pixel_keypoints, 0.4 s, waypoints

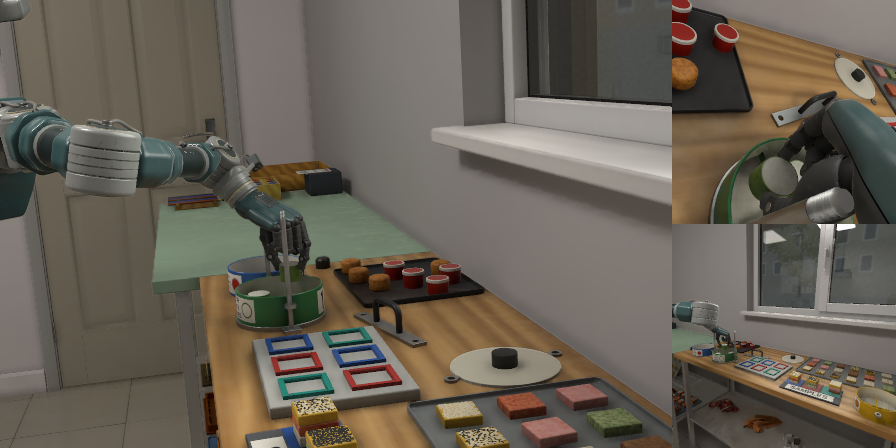R -82 69 1521, 18 95 24, 88 -5 -47, 18, tips 16 23 124, 15 69 125, 7 43 69, -10 41 61, -21 40 55. Base. Camera 1272, -7 -98 -18

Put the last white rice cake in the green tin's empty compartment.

R442491506449588503460587508t500504499i500496500m500500501r500500500l500500500 B500500500
